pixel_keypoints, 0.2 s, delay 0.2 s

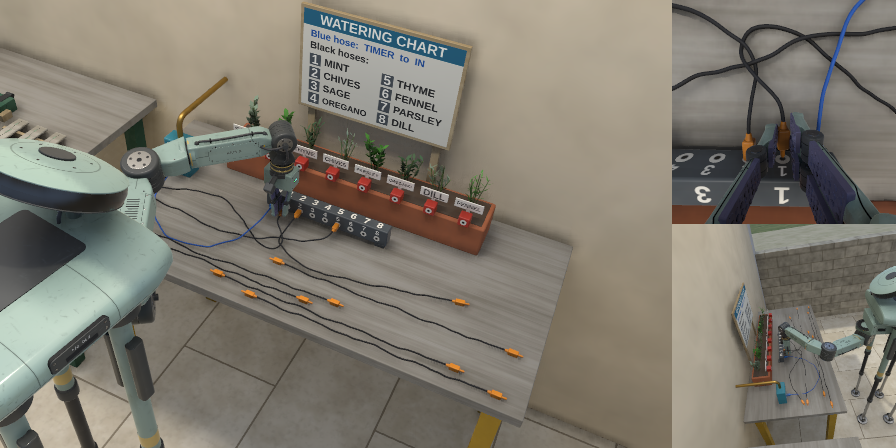R -156 -44 1910, -7 74 67, -91 -32 26, 13. Base. Camera 1320, 6 -74 -67

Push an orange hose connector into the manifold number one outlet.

R448422506451472507444469505 B500500500
